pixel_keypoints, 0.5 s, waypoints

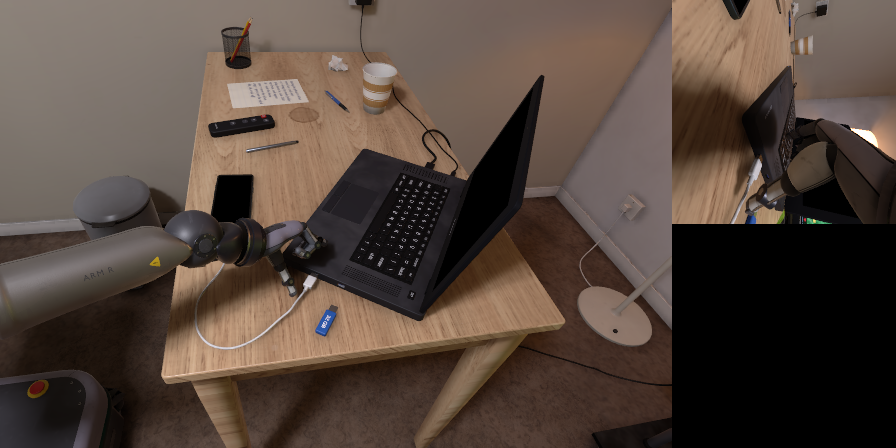R -45 66 613, 53 68 52, 47 -74 49, 60, tips 13 -10 103, 13 89 104, 5 37 62, -8 33 56. Camera 522, 7 -71 -71

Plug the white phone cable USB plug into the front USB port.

R424484506461589503483534502t500500500i500500499m500500500r500500500
